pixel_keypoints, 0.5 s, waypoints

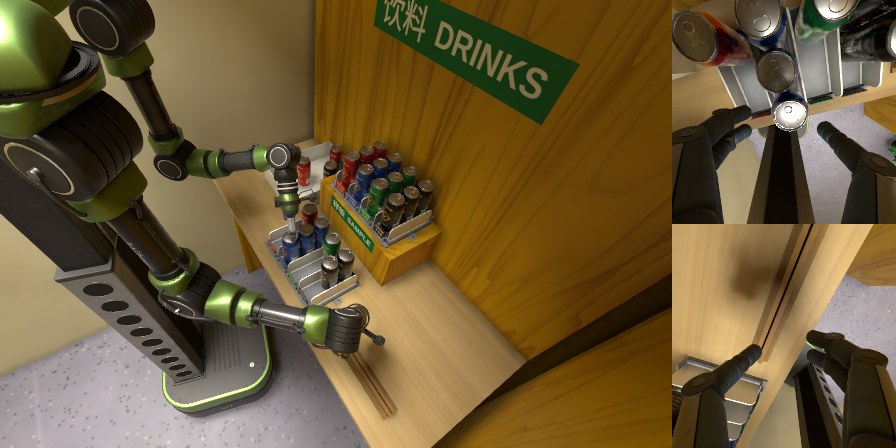R 35 316 886, -7 64 76, -48 65 -59, 49, tips 0 -33 145, 12 32 146, -12 33 146. L -144 7 1039, -6 64 77, 21 76 -62, 72, tips 0 46 145, 12 -43 146, -12 -43 146. Base. Camera 1010, 6 -64 -77

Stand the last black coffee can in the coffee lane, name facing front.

R517645500518654503505691497t500500500i500500500m500500500 L469408546476465544462436540t500500501i500499500m500499500 B500500500
